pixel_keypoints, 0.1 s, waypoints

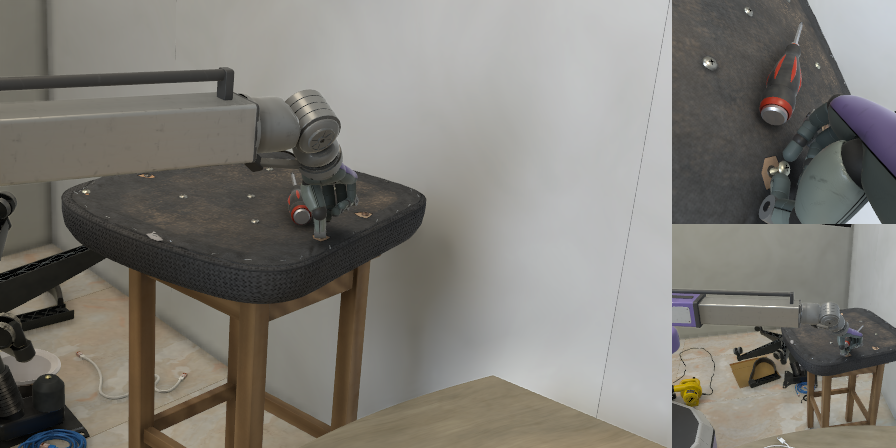R -18 14 1607, 12 93 34, 8 -35 93, 2, tips 18 33 104, 19 63 105, 6 36 87, -8 31 78, -18 33 70. Camera 783, 7 -93 -35

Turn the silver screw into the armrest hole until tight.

R477398500486517501487511499t499505500i500495499r500500499l500500501
